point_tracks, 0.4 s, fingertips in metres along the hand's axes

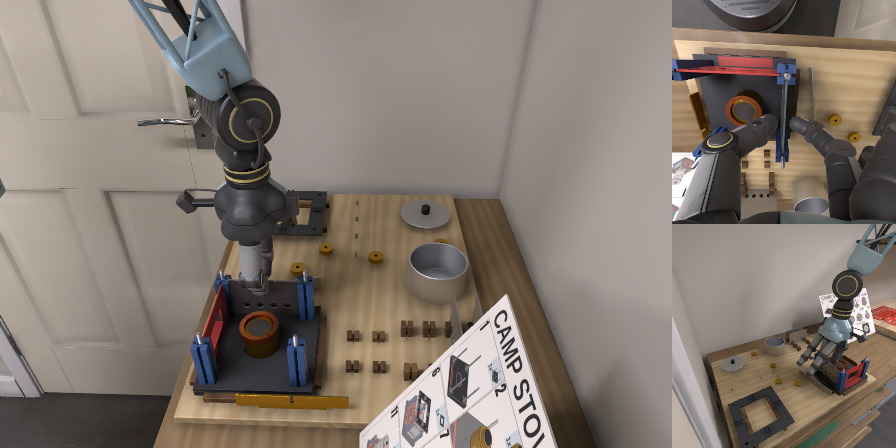R -114 77 785, 2 79 62, 6 -62 78, 16, tips 0 -21 176, 30 124 157, 0 18 178, -30 122 159. Base. Camera 634, -2 -81 -58
0: (252.2, 210.9, 0.711)
1: (259.3, 281.2, 0.771)
2: (263.3, 265.2, 0.799)
3 thumb: (0.000, -0.021, 0.176)
4 index: (0.030, 0.124, 0.157)
5 middle: (0.000, 0.018, 0.178)
6 ring: (-0.030, 0.122, 0.159)
base: (0.000, 0.000, 0.000)

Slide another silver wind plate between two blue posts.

0: (250.7, 199.3, 0.700)
1: (258.0, 271.6, 0.760)
2: (262.1, 255.7, 0.788)
6 ring: (-0.030, 0.126, 0.156)
